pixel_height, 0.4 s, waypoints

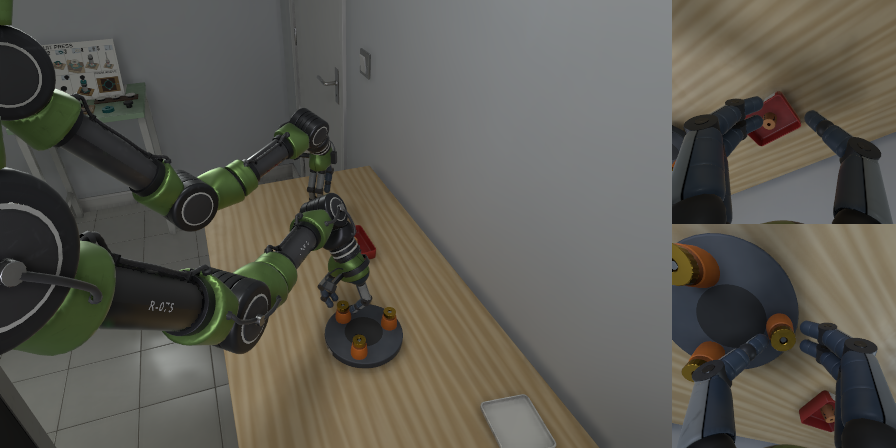R 1 751 745, -12 99 5, -89 -13 44, 34, tips 0 -26 145, 12 26 147, -12 25 147. L -49 668 1085, 0 100 0, 34 0 94, 45, tips 0 32 145, 12 -31 146, -12 -31 147. Base. Camera 817, -1 58 82, 100 2 0

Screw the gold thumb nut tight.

R343302067501430499499t500500499i500500500m500499500 L322193149500502500501t500499500i500500500m500500500 B500500500
